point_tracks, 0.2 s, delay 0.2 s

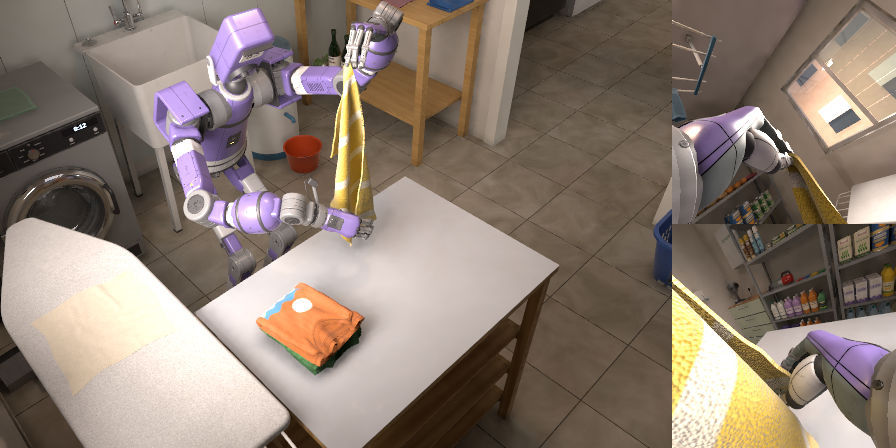R 80 -11 1713, 56 0 83, 75 42 -51, 18, tips 15 30 124, 21 63 126, 4 63 125, -13 65 122. L 38 -392 1477, -30 94 -17, 25 25 94, 0, tips 16 -44 124, 22 -52 126, 5 -43 122, -13 -47 122. Base. Camera 2102, -3 -74 -67
0: (340.0, 219.2, 1.614)
1: (358.2, 216.5, 1.723)
2: (368.7, 222.1, 1.704)
3: (0.015, 0.030, 0.124)
4: (0.021, 0.063, 0.126)
5: (0.004, 0.063, 0.125)
6: (-0.013, 0.065, 0.122)
10: (364.7, 19.0, 1.498)
11: (351.4, 64.3, 1.486)
12: (349.5, 60.3, 1.468)
13: (0.016, -0.044, 0.124)
14: (0.022, -0.052, 0.126)
15: (0.005, -0.043, 0.122)
16: (-0.013, -0.047, 0.122)
base: (0.000, 0.000, 0.000)

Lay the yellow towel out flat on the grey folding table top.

0: (341.3, 219.9, 1.611)
1: (360.2, 217.6, 1.719)
2: (369.2, 222.4, 1.703)
3: (0.015, 0.032, 0.124)
4: (0.021, 0.061, 0.125)
5: (0.004, 0.061, 0.125)
6: (-0.013, 0.062, 0.121)
10: (364.7, 18.9, 1.498)
11: (351.3, 64.3, 1.486)
12: (349.5, 60.1, 1.467)
13: (0.020, -0.076, 0.105)
14: (0.018, -0.028, 0.114)
15: (0.005, -0.040, 0.120)
16: (-0.013, -0.048, 0.122)
